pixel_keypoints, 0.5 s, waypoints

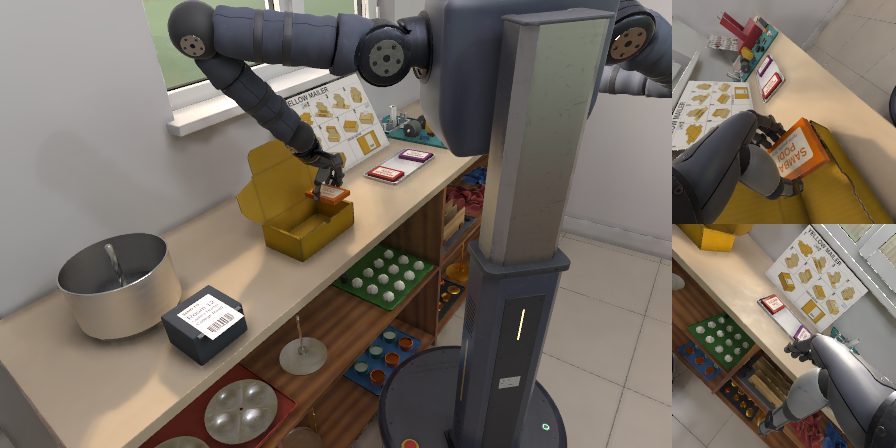R 514 -259 1331, -1 84 55, -91 -23 34, 96, tips 15 -12 123, 21 106 124, 4 106 125, -12 106 122, -28 102 103. L -25 -89 1173, -9 77 63, -62 46 -64, 65, tips 15 -8 125, 21 -87 126, 4 -88 125, -13 -83 121, -28 -84 109. Base. Camera 1433, -8 -85 -52

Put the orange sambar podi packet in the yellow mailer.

R675314499686377500647368500t500500500i500500500m500500500r500500500l500502499 L476404474465471479483455472t500484499i500510500m500506499r500501500 B500500500
